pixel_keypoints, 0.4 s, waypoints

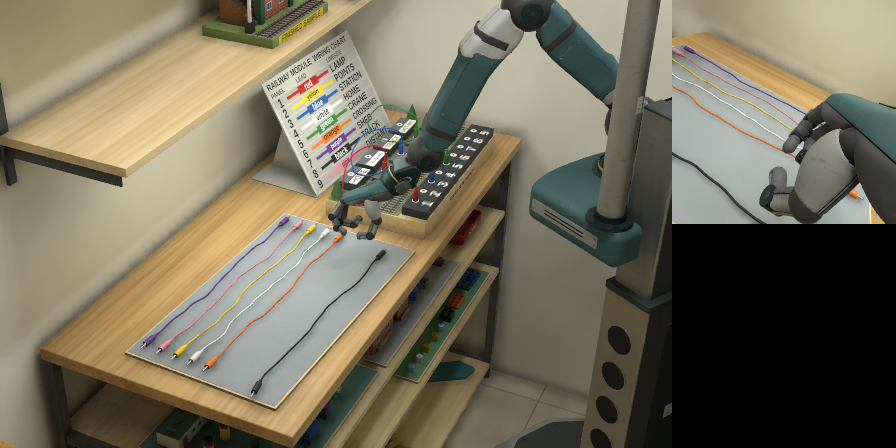R 32 31 2192, -19 96 21, -91 -25 32, 10, tips 17 29 106, 17 65 108, 6 43 75. Base. Camera 2102, 0 -85 -52

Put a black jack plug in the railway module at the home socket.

R546396534543477540533473540t500500500i500500499m500500499 B500500500
